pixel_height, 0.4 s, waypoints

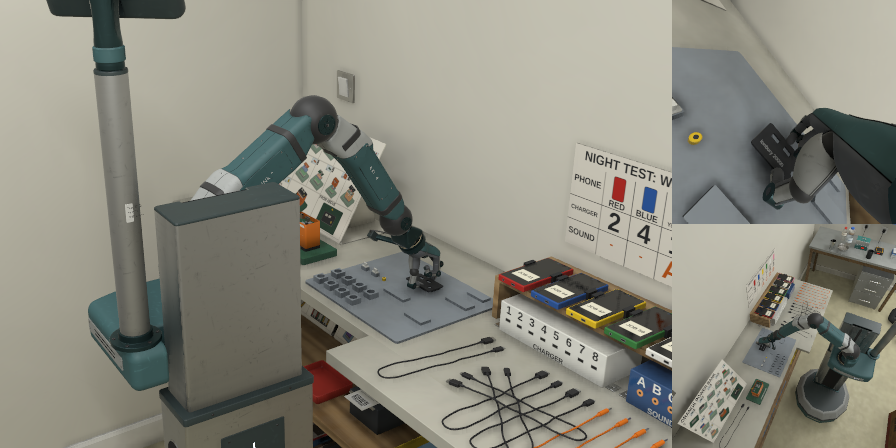R 224 951 1925, 5 100 -5, 73 0 68, 27, tips 16 18 107, 16 76 107, 6 44 69. Base. Camera 960, 0 38 93, 100 0 0

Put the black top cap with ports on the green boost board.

R423281022500500500485t500503499i501496499m500500499 B500500500
